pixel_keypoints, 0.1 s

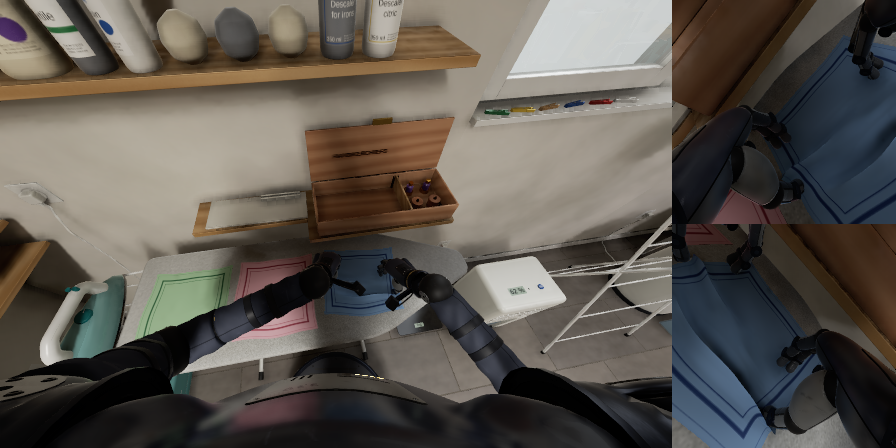R 170 186 734, -2 55 83, -42 -76 50, 51, tips 15 13 124, 24 78 125, 6 78 125, -10 40 66, -22 39 59. L -11 164 721, 0 58 81, -23 79 -57, 47, tips 15 -16 124, 24 -78 125, 6 -78 125, -10 -40 66, -22 -39 60. Base. Head 0 54. Camera 1602, 0 -58 -81

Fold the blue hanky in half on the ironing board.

R560561495557595498546570492t500502500i500500500m500500500r500500500l500500499 L495549500493592496498559504t500500500i500500500m500500500r500500499l500500500 B500500500
